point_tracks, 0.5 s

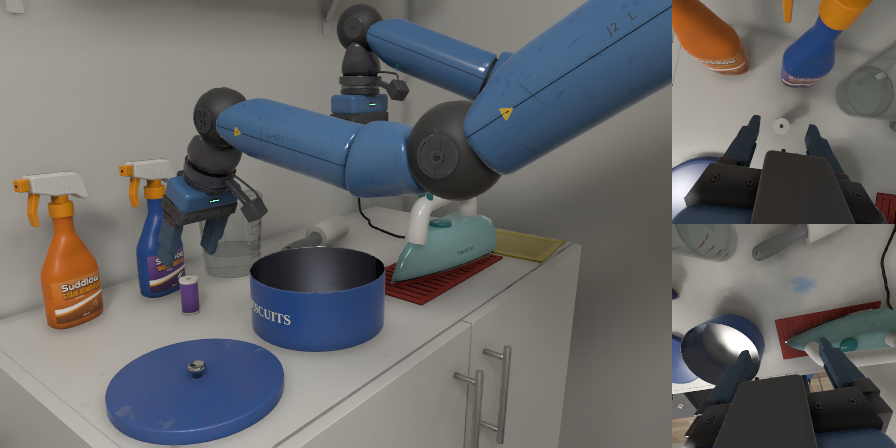R 40 -93 936, 1 96 26, 65 -20 73, 94. L -221 37 830, -34 78 52, 65 -20 73, 65. Camera 1217, -1 -96 -26
0: (359.1, 95.1, 0.904)
1: (336.9, 172.6, 0.894)
2: (378.7, 163.7, 0.978)
10: (205.0, 182.0, 0.768)
11: (210.5, 241.6, 0.861)
12: (162.5, 254.9, 0.799)

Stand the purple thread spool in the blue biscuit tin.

0: (358.9, 98.7, 0.906)
1: (336.7, 176.2, 0.896)
2: (378.5, 167.0, 0.979)
10: (205.1, 186.0, 0.769)
11: (210.6, 245.1, 0.862)
12: (162.7, 258.7, 0.800)
